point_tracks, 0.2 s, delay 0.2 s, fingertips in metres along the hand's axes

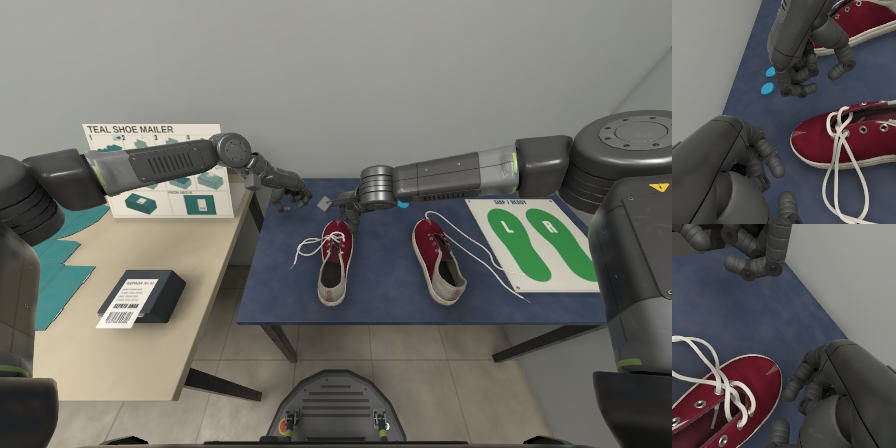R 34 2 629, 1 70 72, -32 -68 66, 8, tips 17 30 106, 18 62 108, 6 44 74, -10 40 66, -21 39 60. L -114 -39 620, 4 71 70, -89 35 -31, 5, tips 18 -32 107, 18 -62 108, 6 -43 74, -10 -40 66, -22 -39 59. Base. Head 0 46. Camera 602, 0 -66 -76
0: (348.6, 189.3, 0.543)
1: (349.0, 227.2, 0.619)
2: (345.4, 220.4, 0.638)
3 thumb: (0.017, 0.030, 0.106)
4 index: (0.018, 0.062, 0.108)
5 middle: (0.006, 0.044, 0.074)
6 ring: (-0.010, 0.040, 0.066)
7 little: (-0.021, 0.039, 0.060)
10: (285.5, 170.8, 0.536)
11: (289.6, 210.3, 0.617)
12: (298.1, 207.4, 0.624)
13 thumb: (0.018, -0.032, 0.107)
14 index: (0.018, -0.062, 0.108)
15 middle: (0.006, -0.043, 0.074)
16 ring: (-0.010, -0.040, 0.066)
17 little: (-0.022, -0.039, 0.059)
base: (0.000, 0.000, 0.000)
head: (-0.001, 0.800)

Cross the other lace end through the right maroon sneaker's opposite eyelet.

0: (339.8, 198.2, 0.538)
1: (340.4, 234.9, 0.616)
2: (340.1, 228.1, 0.633)
3 thumb: (0.018, 0.033, 0.106)
4 index: (0.018, 0.060, 0.108)
5 middle: (0.006, 0.044, 0.075)
6 ring: (-0.010, 0.040, 0.067)
7 little: (-0.021, 0.040, 0.060)
10: (285.5, 170.8, 0.536)
11: (289.6, 210.3, 0.616)
12: (298.0, 207.4, 0.624)
13 thumb: (0.018, -0.033, 0.106)
14 index: (0.018, -0.061, 0.108)
17 little: (-0.021, -0.039, 0.059)
